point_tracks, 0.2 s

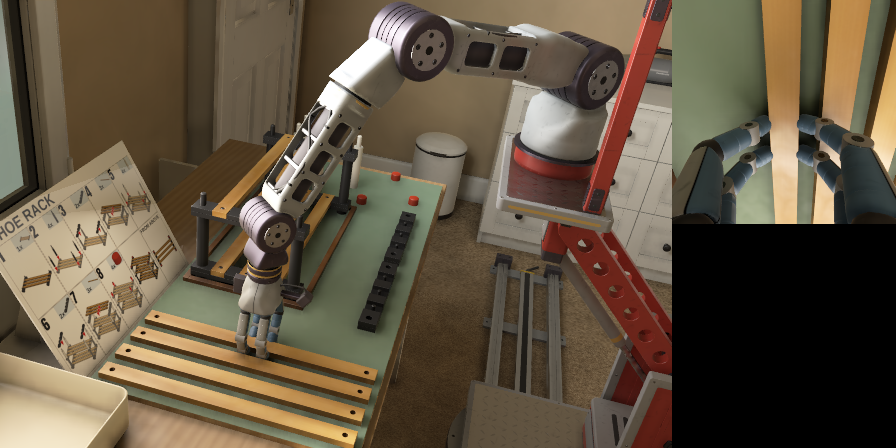R -141 218 1283, -11 87 49, -25 45 -86, 24, tips 18 -19 146, 18 21 146, -18 20 146, -18 -20 146. Base. Camera 855, 11 -87 -49
0: (262.0, 287.9, 1.224)
1: (262.1, 334.6, 1.302)
2: (253.8, 348.8, 1.264)
3: (0.018, -0.019, 0.146)
4: (0.018, 0.021, 0.146)
5: (-0.018, 0.020, 0.146)
6: (-0.018, -0.020, 0.146)
base: (0.000, 0.000, 0.000)

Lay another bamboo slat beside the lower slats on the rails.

0: (262.1, 287.5, 1.224)
1: (260.8, 336.5, 1.295)
2: (255.3, 345.9, 1.270)
3: (0.018, -0.003, 0.139)
4: (0.018, -0.005, 0.135)
5: (-0.018, -0.005, 0.135)
6: (-0.018, 0.004, 0.135)
